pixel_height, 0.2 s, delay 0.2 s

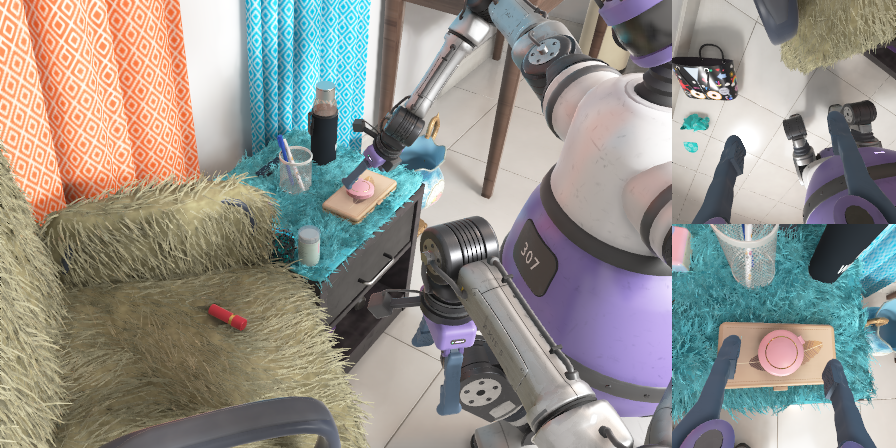R 107 961 1415, -35 86 37, 73 -1 69, 100. L 160 725 612, 0 100 0, -19 0 98, 100. Camera 1054, 2 62 78, 100 -4 0

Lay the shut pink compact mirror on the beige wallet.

R381160154500500500501 L435370329
